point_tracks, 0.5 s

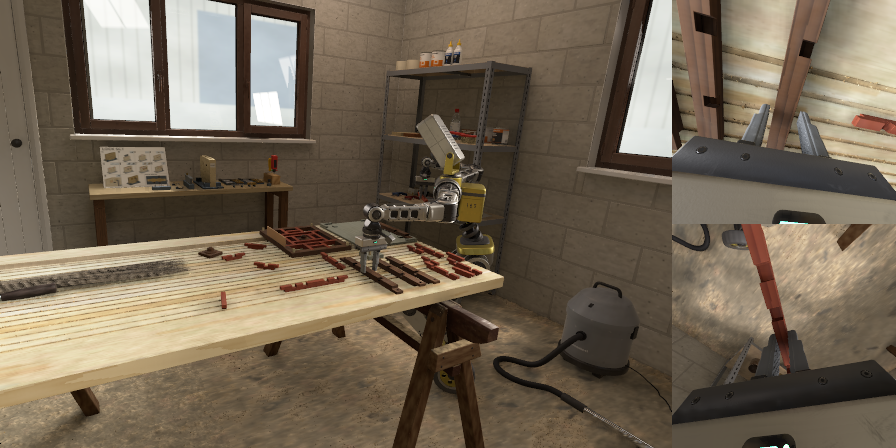R 524 -165 2522, -6 97 25, -100 -6 0, 13. L 120 161 1523, -6 97 25, -86 8 -50, 40. Base. Camera 1312, 6 -97 -25
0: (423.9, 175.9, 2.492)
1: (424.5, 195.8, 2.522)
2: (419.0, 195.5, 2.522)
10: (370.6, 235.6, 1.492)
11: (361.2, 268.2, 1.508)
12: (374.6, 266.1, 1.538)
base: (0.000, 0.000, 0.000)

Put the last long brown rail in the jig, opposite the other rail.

0: (423.9, 175.9, 2.492)
1: (423.4, 195.7, 2.522)
2: (420.1, 195.5, 2.522)
10: (370.3, 238.9, 1.496)
11: (360.9, 271.4, 1.511)
12: (374.3, 269.1, 1.541)
base: (0.000, 0.000, -0.001)
